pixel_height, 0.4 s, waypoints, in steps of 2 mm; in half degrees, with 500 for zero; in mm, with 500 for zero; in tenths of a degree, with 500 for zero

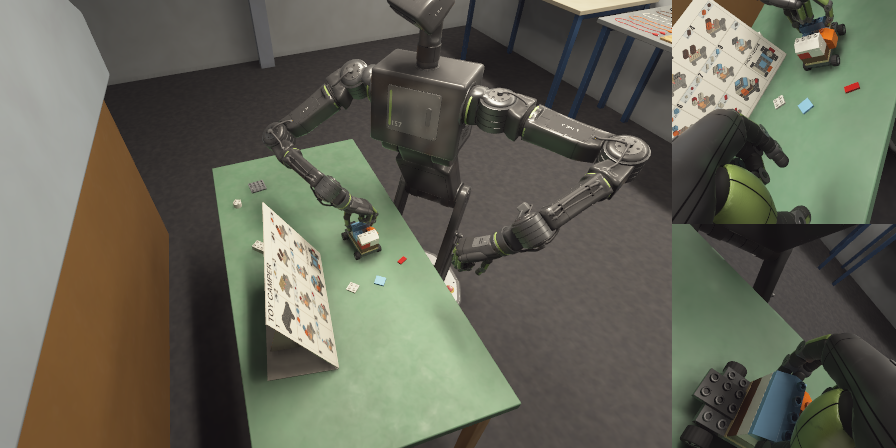R 32 943 967, 2 100 -6, 91 1 41, 58, tips 15 11 124, 23 84 125, 7 84 125, -10 43 56, -22 42 51. L 304 832 678, 0 100 1, 91 1 -42, 25, tips 16 -19 124, 15 -74 125, 6 -44 74, -10 -40 66, -22 -39 59. Base. Camera 1773, -3 69 72, 100 5 0

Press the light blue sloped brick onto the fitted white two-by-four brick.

R359225414500500500513t500491500i500508500m500508500r500500501l500500500 L467267470500500500499t500500500i500501500m500500500r500500500l500500500 B500500500
